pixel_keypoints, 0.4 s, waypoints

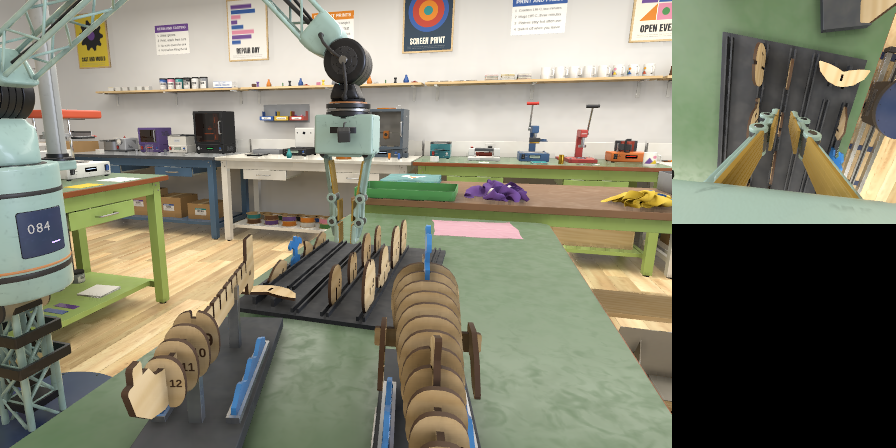R 23 15 959, -1 98 20, -96 -6 26, 22. Camera 363, 0 -98 -22

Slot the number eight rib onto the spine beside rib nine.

R515436541524518542506515543
